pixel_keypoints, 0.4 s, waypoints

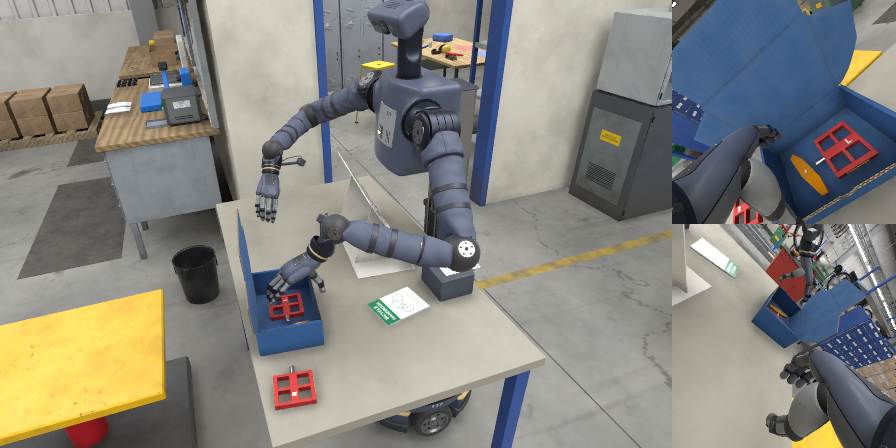R -219 -32 1566, -12 90 42, 7 43 -90, 52, tips 15 13 124, 21 80 126, 4 80 125, -12 81 121, -28 83 109. L -102 183 1209, 2 86 51, 98 -11 14, 96, tips 15 20 118, 21 -114 119, 4 -114 121, -13 -115 117, -28 -112 97. Base. Camera 1720, -5 -86 -51

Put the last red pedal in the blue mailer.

R438436501436479498435490504t500500500i500501500m500500500r499500501l500500500 L460611410486664414440673415t500500500i500500500m500500500r500500500l500499500 B500500500
